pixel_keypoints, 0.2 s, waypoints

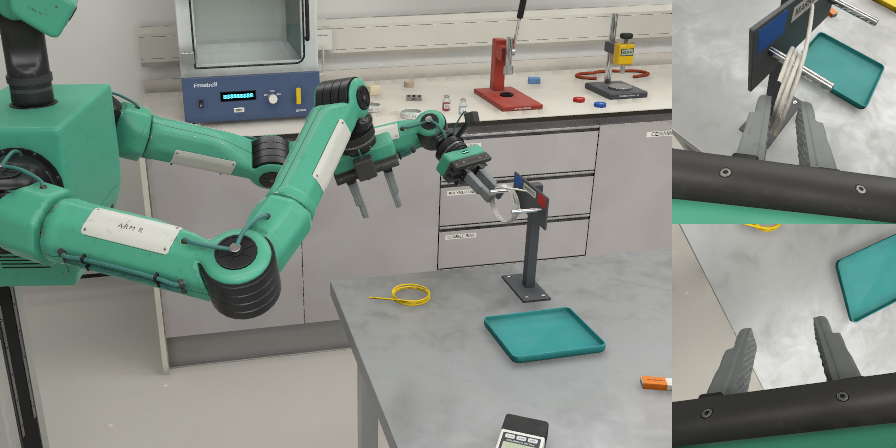R 78 -34 1421, 33 81 49, 94 -31 -12, 50. L 328 -63 1692, 56 69 -46, -78 24 -58, 22. Camera 1651, -2 -93 -38

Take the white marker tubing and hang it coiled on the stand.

R522383500 L610384507638442507651436507
